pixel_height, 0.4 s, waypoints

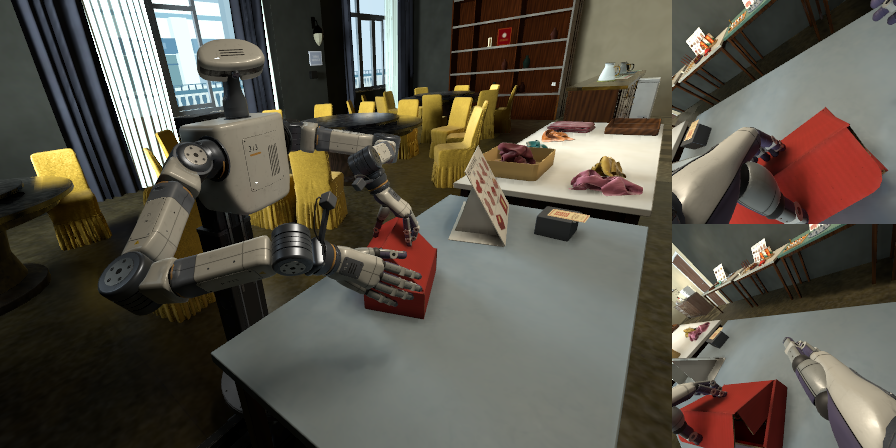R 51 374 638, 27 47 84, 86 28 -43, 30, tips 56 104 74, 27 143 97, 4 153 102, -17 145 98, -40 123 85. L 124 427 862, -13 99 6, -92 -15 37, 81, tips 15 0 126, 21 -97 127, 4 -95 125, -12 -95 122, -28 -95 107. Base. Camera 597, -3 40 92, 100 8 0

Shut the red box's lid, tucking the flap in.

R373261223500500500501t499500500i500500500m500500500r500499501l500500500 L388241153489500473499t500499500i500500500m500500501r500499500l500500500 B500500500
